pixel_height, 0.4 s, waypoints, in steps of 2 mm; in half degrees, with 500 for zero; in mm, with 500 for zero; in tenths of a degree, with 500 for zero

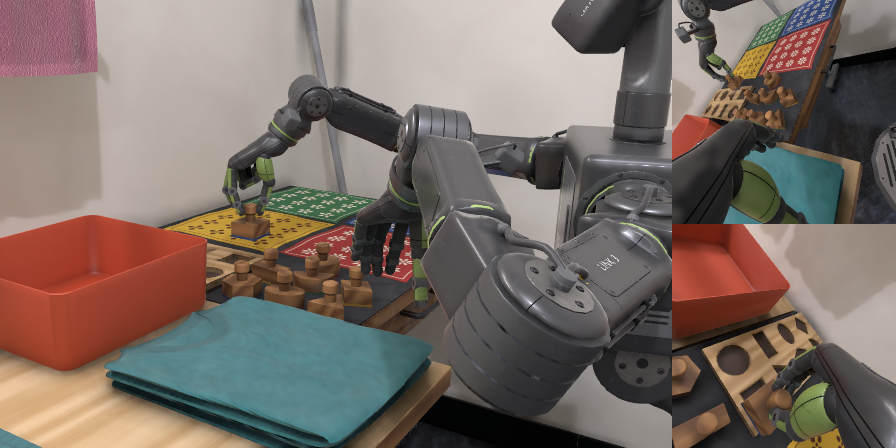R -146 323 1244, 0 100 -2, -100 0 9, 16, tips 15 30 125, 24 60 126, 6 62 125, -10 43 56, -22 42 51. L 90 309 843, 0 100 0, 29 0 -96, 96, tips 15 12 123, 21 -106 124, 4 -106 125, -13 -107 122, -28 -104 102. Base. Camera 1201, 1 27 96, 100 -2 0

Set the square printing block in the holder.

R235222422501502501486t504522492i498486495m500491496r500499501l501500500 L402280446
